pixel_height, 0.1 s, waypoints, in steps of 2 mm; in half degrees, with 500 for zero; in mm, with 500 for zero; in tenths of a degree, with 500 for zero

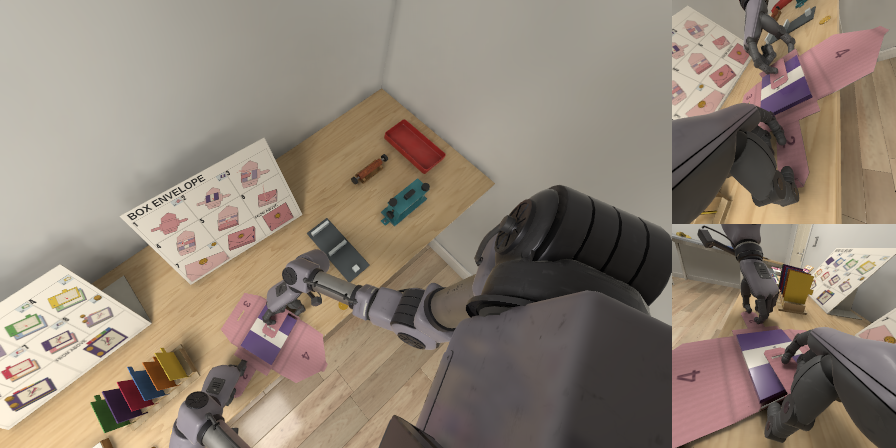R -152 948 87, 3 92 -38, -96 -7 -26, 37, tips 15 10 115, 24 82 116, 5 43 74, -11 40 66, -27 38 59. L -281 968 -87, -3 100 -6, -20 -7 -98, 18, tips 15 -23 108, 23 -68 109, 5 -43 74, -11 -40 66, -27 -38 59. Base. Camera 1768, 0 93 38, 100 0 0

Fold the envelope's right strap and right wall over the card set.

R284317410500500502499t499501500i500501500m500500499r500500500l500500500 L237381399501500499501t500500500i500499501m500500500r500500500l500500500 B500500500
